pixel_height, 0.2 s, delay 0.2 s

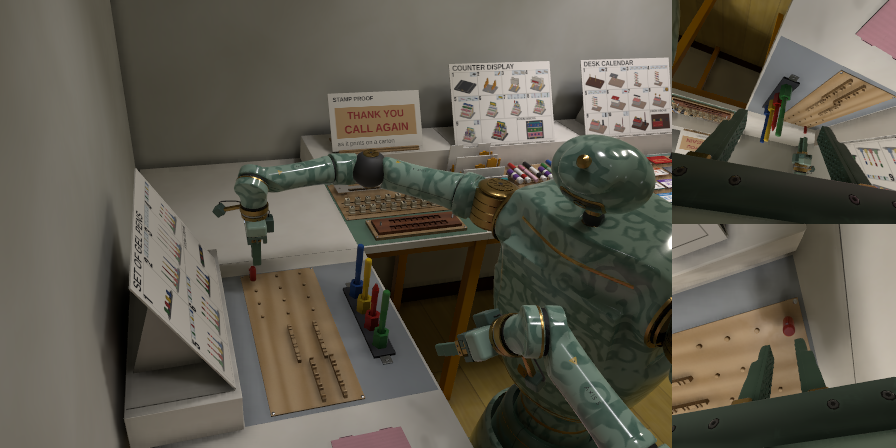R -159 823 1154, 1 100 -1, -22 1 98, 25. L 266 704 750, -34 71 62, -88 0 -48, 80. Base. Camera 901, 3 53 85, 100 -5 0

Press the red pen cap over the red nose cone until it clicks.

R252259063501494502500 L461341197500500500500 B500500500
